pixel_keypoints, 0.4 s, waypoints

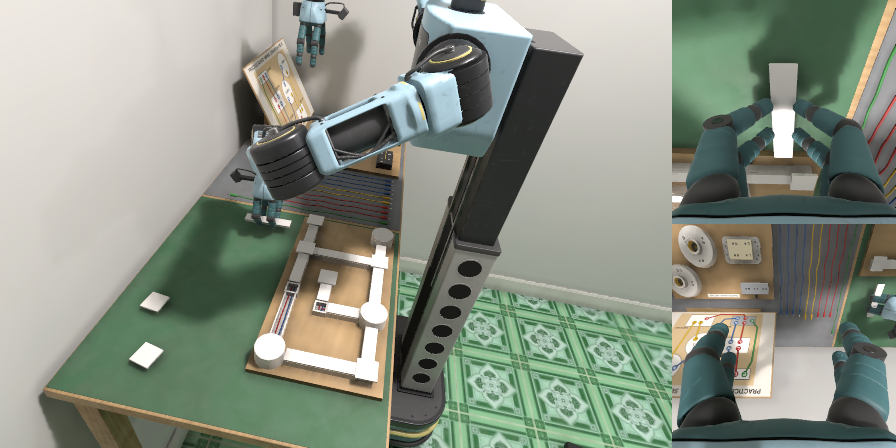R -69 -466 1063, -10 78 61, -15 60 -79, 112, tips 19 -66 131, 19 66 131, -19 66 131, -19 -66 131. L -174 -15 995, -11 78 62, 14 -60 79, 18, tips 19 16 130, 19 -18 131, -19 -18 131, -19 17 130. Base. Camera 658, 10 -78 -62

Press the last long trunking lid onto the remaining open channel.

R477174500 L433424440433483439434492450t500481491i500534481m500534481r500468482 B500500500
